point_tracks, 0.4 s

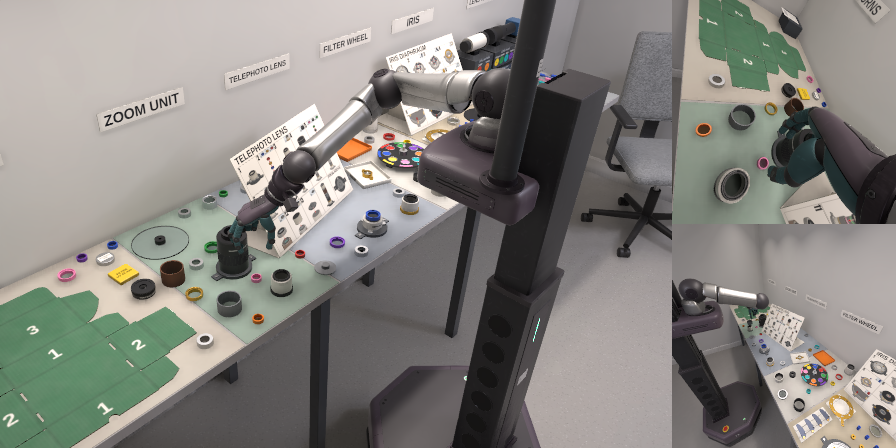R -201 53 1537, -2 82 57, -99 6 -13, 55, tips 15 12 125, 24 81 126, 6 82 126, -10 41 66, -22 39 59. Base. Camera 1056, 3 -82 -57
0: (251.1, 203.7, 1.469)
1: (268.8, 243.6, 1.542)
2: (238.3, 245.6, 1.532)
3: (0.015, 0.012, 0.125)
4: (0.024, 0.081, 0.126)
5: (0.006, 0.082, 0.126)
6: (-0.010, 0.041, 0.066)
7: (-0.022, 0.039, 0.059)
base: (0.000, 0.000, 0.000)

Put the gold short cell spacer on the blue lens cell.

0: (201.2, 227.0, 1.454)
1: (220.9, 268.0, 1.521)
2: (190.5, 266.2, 1.523)
4: (0.024, 0.082, 0.126)
7: (-0.021, 0.039, 0.059)
